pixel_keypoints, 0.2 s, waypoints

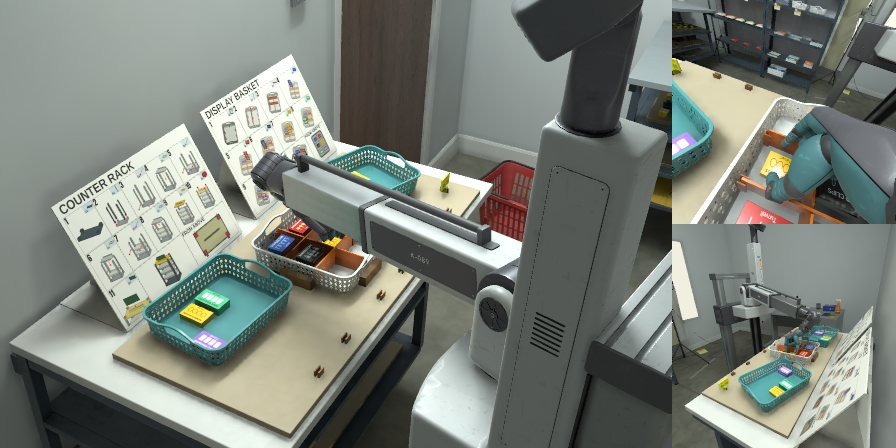R -8 18 1887, 16 54 83, 87 32 -37, 22, tips 15 16 119, 15 74 123, 7 32 70, -8 28 65, -17 31 57. Base. Camera 1139, 1 -83 -56

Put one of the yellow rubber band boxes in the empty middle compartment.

R486467501485505502507516499t497484500i500503500m500500500r500500499l501500501
